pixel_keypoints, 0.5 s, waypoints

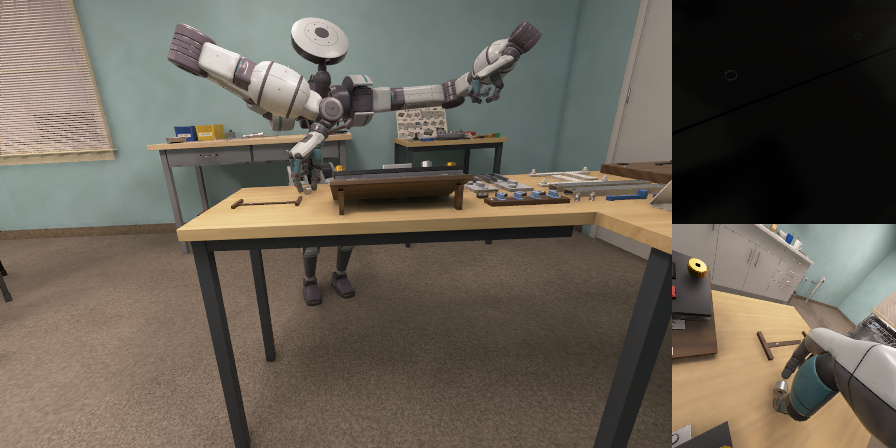R -92 -122 966, 2 96 28, -76 20 -62, 16, tips 21 33 153, 23 85 155, 9 53 82. L 596 -485 1218, 5 95 32, 100 -5 -3, 4, tips 25 -41 134, 26 -75 135, 9 -54 93. Base. Camera 969, -5 -95 -31

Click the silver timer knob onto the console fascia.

R468380498476437501465440494t500496500i499502500m500501510 Lt500500500i500500500m500499500 B500500500
